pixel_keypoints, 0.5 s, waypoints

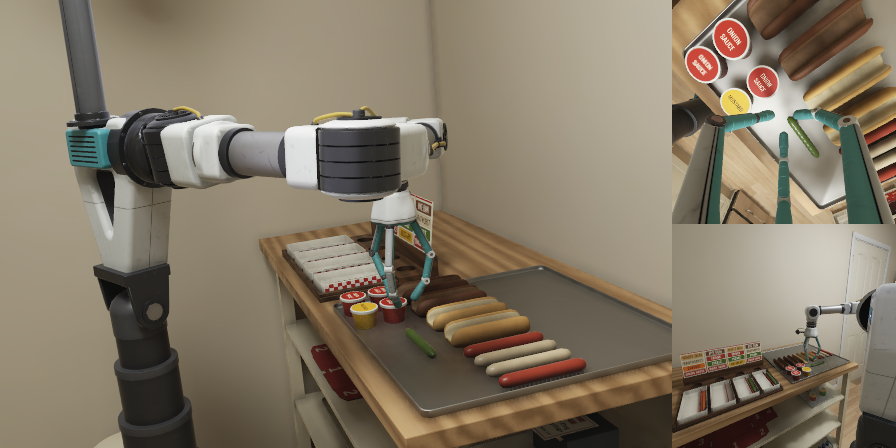R 121 135 1267, 11 96 24, 64 12 -76, 34, tips 0 -23 199, 20 12 200, -20 11 200. Base. Camera 504, -10 -97 -23

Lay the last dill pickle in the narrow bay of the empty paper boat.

R567534467561626466584634468t500501500i500500500m500500500 B500500500
